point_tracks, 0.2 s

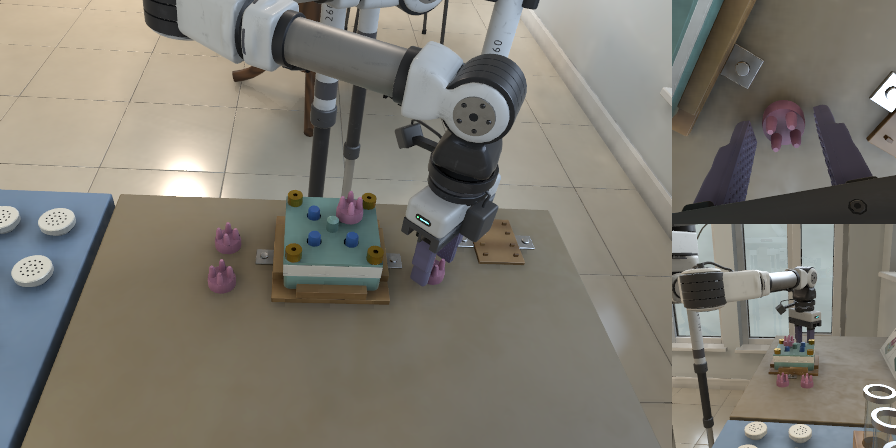R 118 46 641, -8 72 69, 68 -47 56, 44. Base. Camera 489, 8 -72 -69
0: (456.4, 184.9, 0.557)
1: (417.1, 275.3, 0.622)
2: (448.1, 248.0, 0.659)
base: (0.000, 0.000, 0.000)

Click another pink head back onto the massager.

0: (454.3, 191.3, 0.564)
1: (415.7, 280.2, 0.629)
2: (446.4, 252.9, 0.665)
